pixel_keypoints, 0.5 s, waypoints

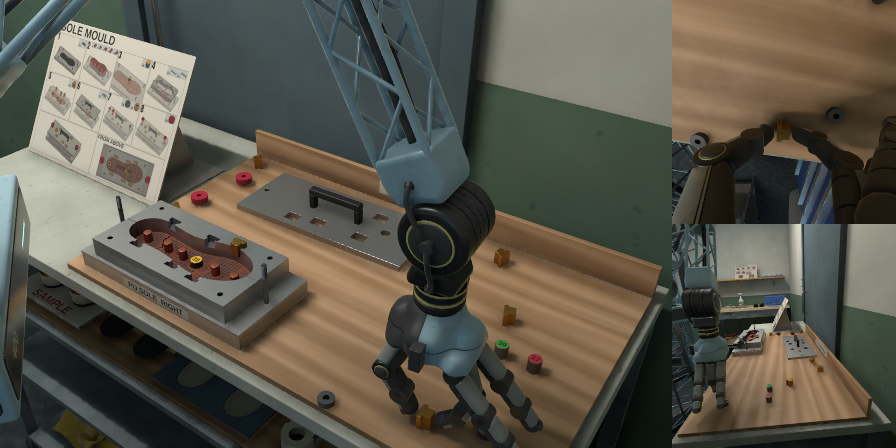R 116 233 892, 0 84 55, 87 27 -41, 23, tips 0 -26 175, 30 124 158, 0 21 177, -30 124 158. Base. Camera 729, 0 -84 -55

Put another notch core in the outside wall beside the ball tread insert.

R597667500581766496600778504t500509497i500494505m500488496r500496504 B500500500
